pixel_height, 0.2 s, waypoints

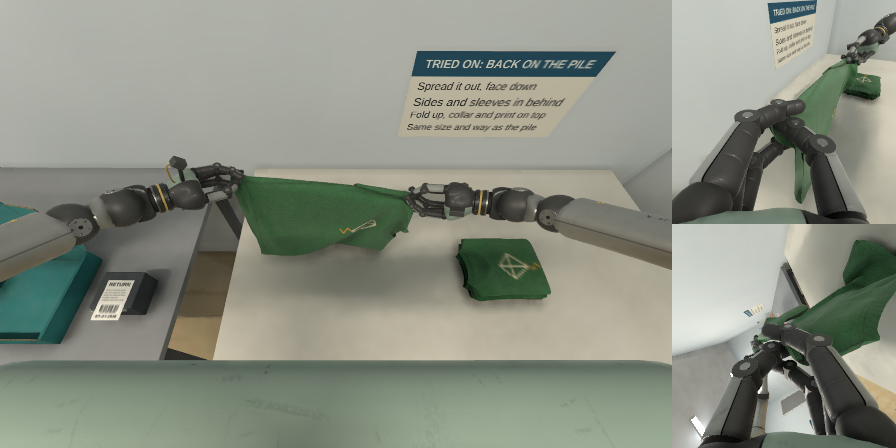R 194 561 437, -89 32 33, 18 90 -39, 0, tips 0 6 141, 23 -14 139, 0 18 152, -23 -14 139. L -236 495 442, 80 25 55, 53 14 -84, 0, tips 0 -6 141, 23 13 139, 0 -17 152, -23 13 140. Base. Head 0 57. Camera 847, 0 84 54, 100 0 0

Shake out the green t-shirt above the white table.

R405202280500498499501t500516487i500499500m500467485r500500500 L231184342500502501500t500483487i500499501m500533485r500501500
